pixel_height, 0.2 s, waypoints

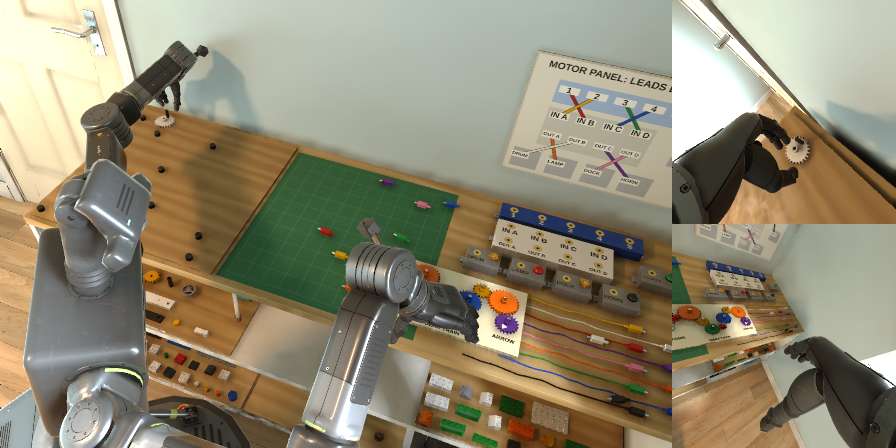R 176 734 480, 0 100 0, 96 0 27, 96, tips 15 -12 123, 21 106 124, 4 106 125, -13 107 122, -28 104 102. L -472 967 1426, 0 100 -1, 82 0 -57, 36, tips 15 -21 124, 23 -73 125, 6 -72 125, -10 -40 66, -21 -39 59. Base. Camera 1058, 3 72 69, 100 -4 0

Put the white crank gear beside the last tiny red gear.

R427329324 L163106071501499500499t500500500i500500500m500500500r500499499l500500500 B500500500
